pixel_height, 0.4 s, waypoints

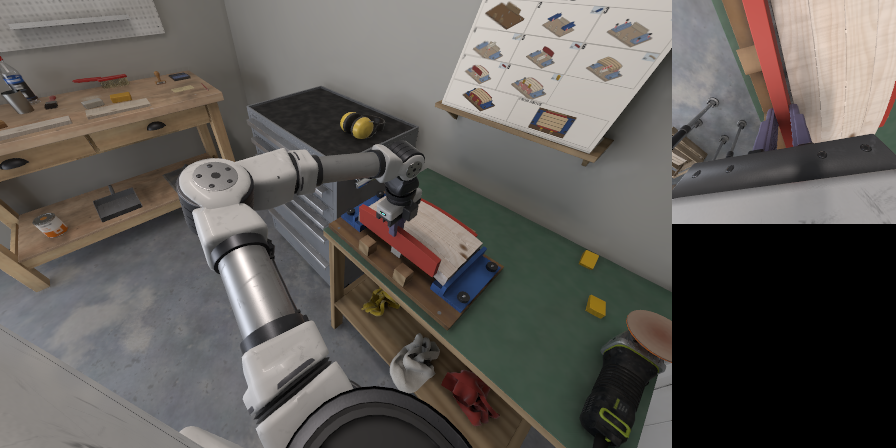R 164 510 494, 11 99 9, 76 -14 64, 18. Base. Head 22 45. Camera 663, 0 71 71, 100 0 0

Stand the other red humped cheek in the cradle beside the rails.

R395230146500500500483 B500500500 E500500
